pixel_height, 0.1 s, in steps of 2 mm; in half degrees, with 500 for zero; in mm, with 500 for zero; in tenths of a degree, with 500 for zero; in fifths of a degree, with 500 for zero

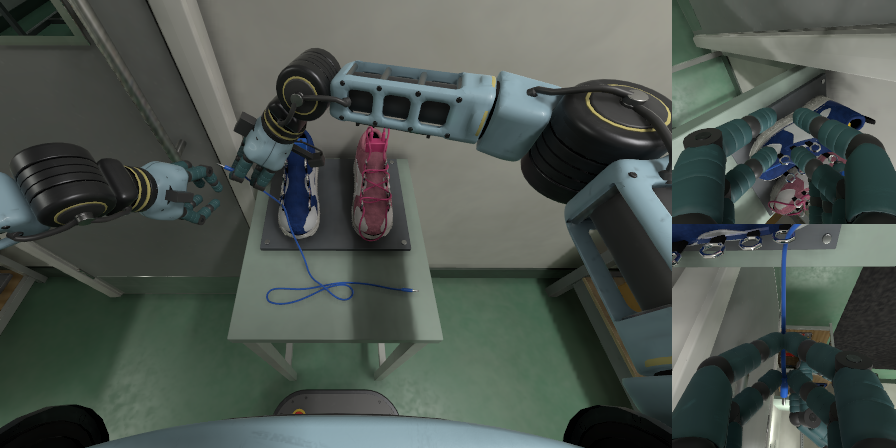R -161 371 361, -59 80 9, -5 8 -100, 0, tips 18 -6 130, 19 6 130, -19 9 132, -19 -9 132. L -234 393 334, 22 77 61, 20 -64 74, 12, tips 19 14 131, 19 -14 131, -19 -14 131, -19 14 131. Base. Head 0 55. Camera 1371, 0 83 56, 100 0 0

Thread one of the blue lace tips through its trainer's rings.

R224158518503502506500t500505498i500491496m500487495r500513495 L202195485491504485501t500500500i500499500m500500500r500500501 B500500500
